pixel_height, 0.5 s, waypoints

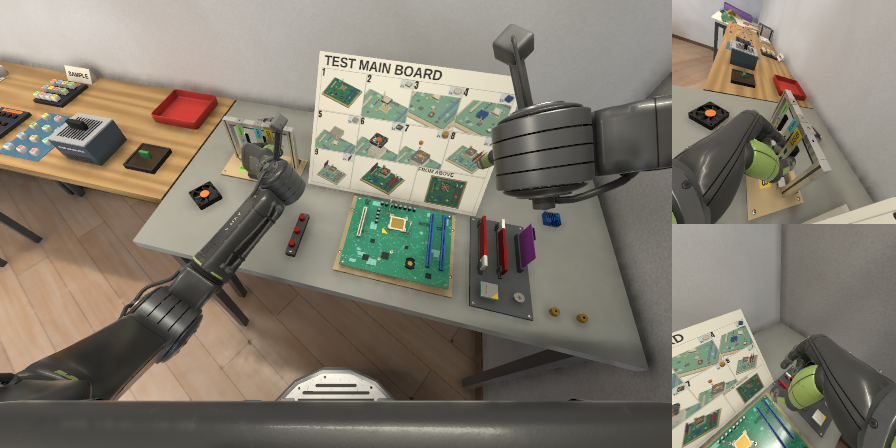R 245 314 326, -9 82 56, 97 -5 23, 19, tips 15 23 125, 15 70 125, 6 44 74, -10 40 66, -21 39 60. L -154 494 555, 22 50 84, 97 -4 -23, 3, tips 16 -33 124, 16 -58 125, 7 -45 63, -10 -43 56, -22 -42 51. Base. Head 0 56. Camera 587, 0 83 56, 100 0 0

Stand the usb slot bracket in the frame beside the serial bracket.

R500158273501500500500t500500500i499499500m500500499r500500500l500500499 L273144093501500502497t502487496i502514495m500500500r500500500l501501501 B500500500
